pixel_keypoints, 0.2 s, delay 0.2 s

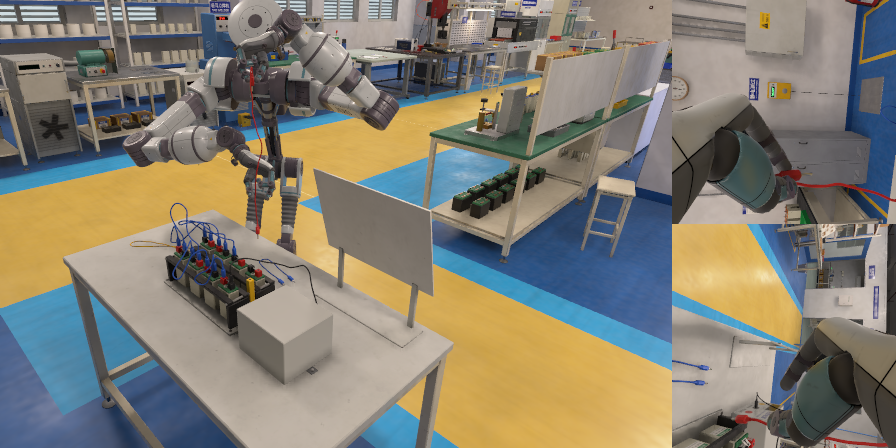R -271 -102 1645, 1 90 -43, 100 1 5, 17, tips 21 32 154, 23 84 155, 9 54 93. L -259 -455 1440, 9 90 -42, 95 4 31, 0, tips 22 -44 153, 24 -71 155, 9 -56 79. Base. Camera 920, 3 -90 -44

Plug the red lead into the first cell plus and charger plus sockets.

R425413502417455502430456502t500500500i500500500m500500500 L415237500t502488496i502511496m500500500 B500500500
